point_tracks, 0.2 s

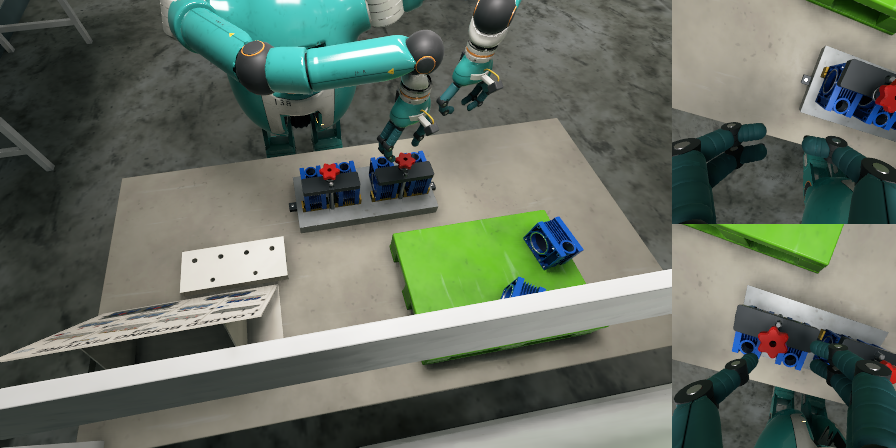R 156 -179 804, 2 51 86, -86 44 -24, 57, tips 0 -37 145, 12 36 147, -12 37 147. L 302 -282 852, 1 50 86, -91 37 -20, 33, tips 0 26 129, 12 -25 131, -12 -24 130. Base. Camera 822, -1 -50 -87
0: (410.5, 104.9, 0.701)
1: (415.0, 139.9, 0.814)
2: (388.2, 152.7, 0.795)
3: (0.000, -0.037, 0.145)
4: (0.012, 0.036, 0.147)
5: (-0.012, 0.037, 0.147)
10: (473.2, 65.4, 0.748)
11: (448.0, 112.3, 0.847)
12: (466.1, 105.8, 0.857)
13: (0.000, 0.026, 0.129)
14: (0.012, -0.025, 0.131)
15: (-0.012, -0.024, 0.130)
base: (0.000, 0.000, 0.000)

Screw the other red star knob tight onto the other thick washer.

0: (396.8, 93.9, 0.677)
1: (401.4, 129.9, 0.792)
2: (376.7, 145.8, 0.769)
5: (-0.012, 0.036, 0.147)
10: (473.1, 65.5, 0.748)
11: (447.9, 112.4, 0.847)
12: (465.9, 105.9, 0.857)
14: (0.012, -0.025, 0.130)
